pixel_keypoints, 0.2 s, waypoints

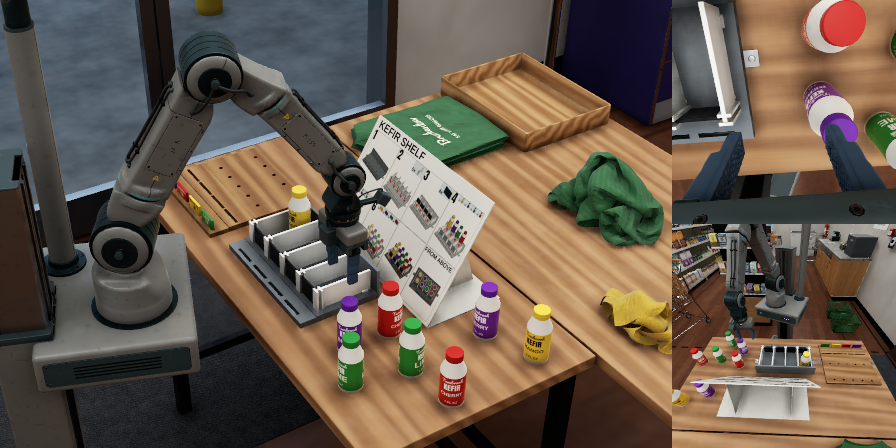R 13 88 2104, 0 81 58, 52 49 -69, 64. Base. Camera 1438, 0 -82 -58

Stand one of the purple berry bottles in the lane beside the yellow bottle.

R513526485502582486525616485 B500500500
